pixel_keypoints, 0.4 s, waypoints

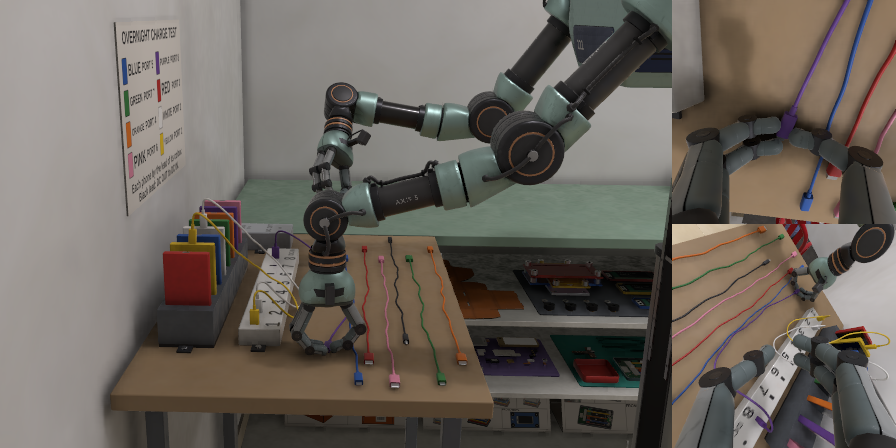R -8 -53 1475, -8 86 -50, -59 -45 -67, 19, tips 0 -19 146, 12 18 147, -12 18 147. L -15 212 1229, -1 96 27, 99 -3 13, 6, tips 0 13 129, 12 -11 130, -12 -8 128. Base. Camera 1398, 1 -96 -27

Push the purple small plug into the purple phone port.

R499385499501467500487450497t500500500i500500500m500500500 L490587500496689500483690501t500491495i500509496m500502499 B500500500
